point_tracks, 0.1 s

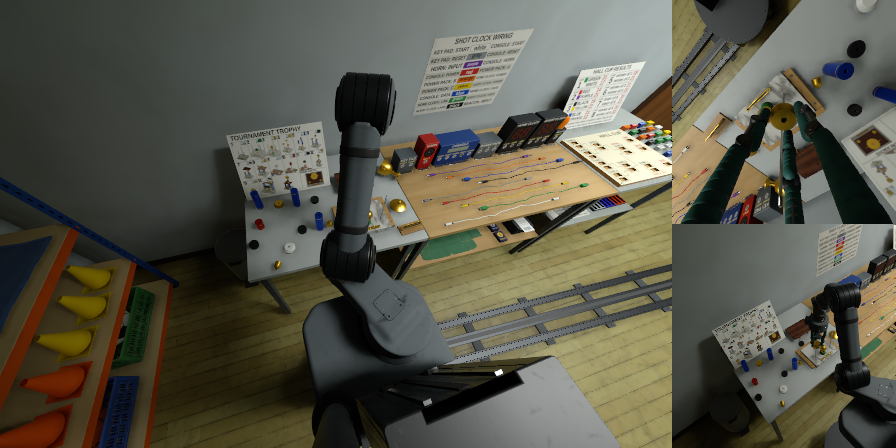R 71 -88 846, 0 55 83, -97 21 -14, 43. Base. Head -17 56. Camera 1613, 0 -56 -83
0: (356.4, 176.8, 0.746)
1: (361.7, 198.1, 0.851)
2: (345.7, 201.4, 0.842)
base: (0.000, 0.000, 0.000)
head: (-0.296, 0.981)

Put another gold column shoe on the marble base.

0: (355.8, 181.6, 0.766)
1: (360.7, 202.1, 0.870)
2: (345.9, 205.1, 0.861)
